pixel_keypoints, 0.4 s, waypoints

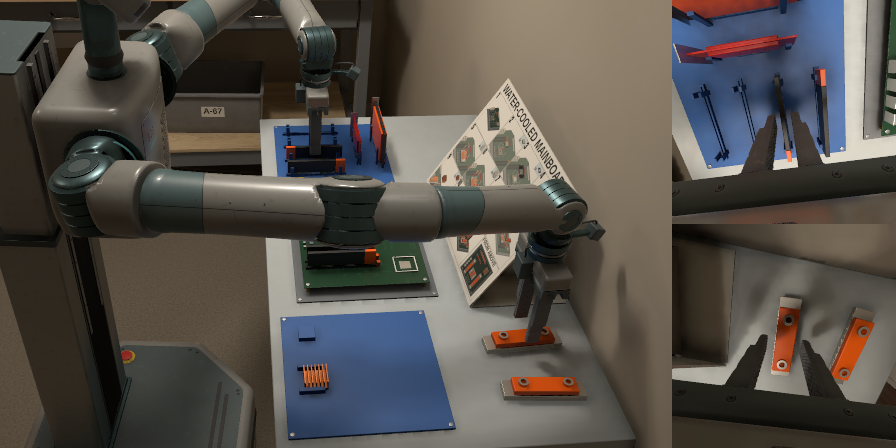R 339 177 1358, -3 79 62, 14 61 -78, 50. L -50 -184 1804, -4 79 61, 10 61 -78, 23. Base. Camera 1863, 4 -79 -61

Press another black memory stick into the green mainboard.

R702571500 L479315500478386505477379495 B500500500
